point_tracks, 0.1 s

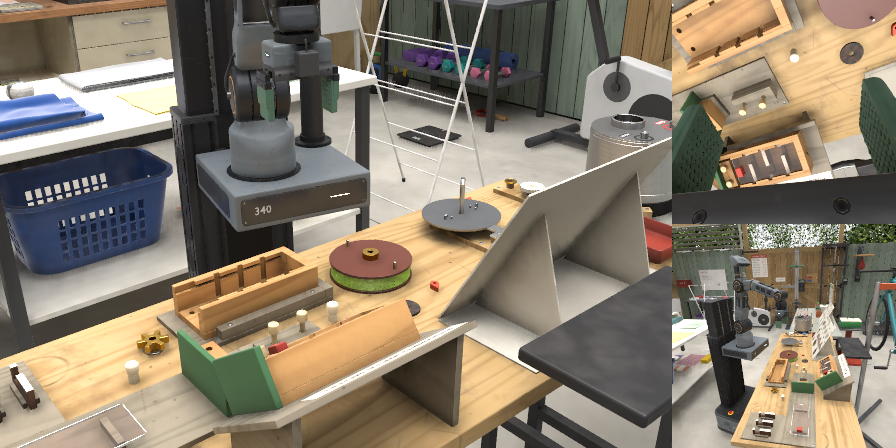R -58 -183 1157, 2 91 41, 91 -19 38, 94. Base. Camera 630, -2 -91 -41
0: (295.0, 28.0, 1.107)
1: (263.9, 110.8, 1.135)
2: (331.1, 101.5, 1.178)
base: (0.000, 0.000, 0.000)

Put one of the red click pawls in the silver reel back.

0: (310.6, 45.5, 1.119)
1: (291.1, 125.1, 1.155)
2: (334.3, 119.0, 1.182)
